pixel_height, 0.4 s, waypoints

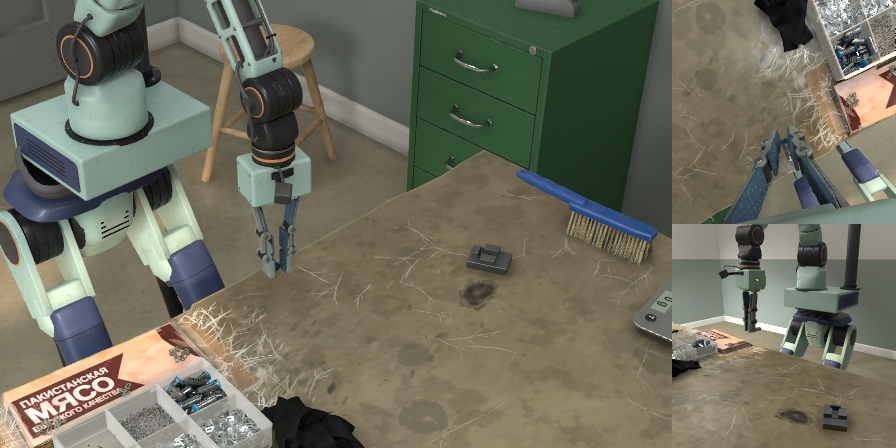R -80 1010 1393, 1 100 -4, -89 -1 -46, 15. Camera 1144, 1 56 83, 100 -1 0

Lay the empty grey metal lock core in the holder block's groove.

R367234142502466500493
